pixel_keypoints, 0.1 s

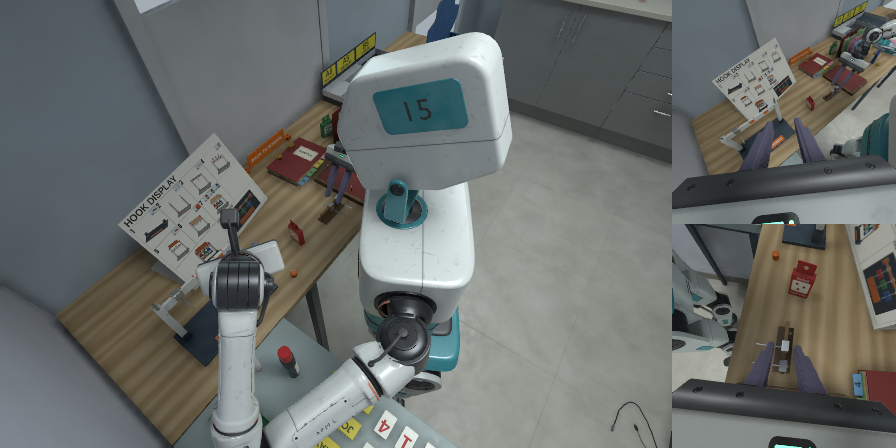R -8 -96 1251, -26 85 46, -80 -46 39, 36. L -183 57 717, -22 -9 97, 93 -32 19, 38. Base. Camera 1012, -5 -61 -79

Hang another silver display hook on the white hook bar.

R506410500 L406559500
